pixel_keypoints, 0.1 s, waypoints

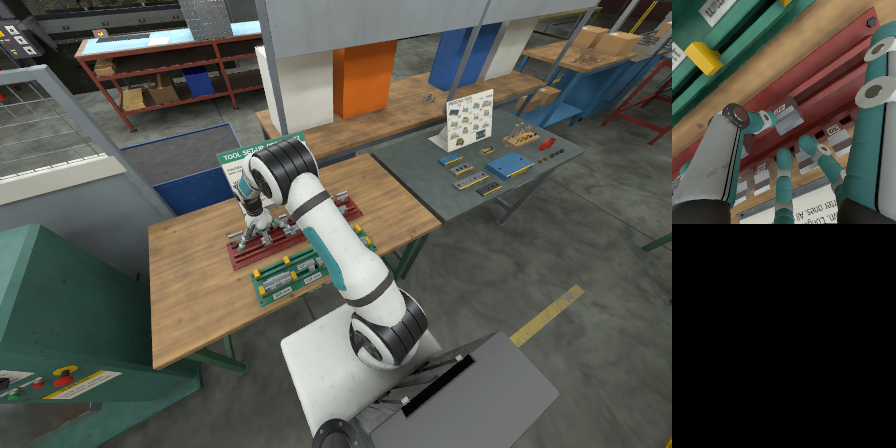R -303 43 961, 0 62 79, -47 -69 54, 38, tips 0 -27 146, 112 -36 130, 15 21 146, -16 22 146, -109 -36 132. Camera 877, 0 -61 -79

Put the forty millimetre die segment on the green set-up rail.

R421487502431520506427508498t500500500i501500500m499499500r502499500l498500498
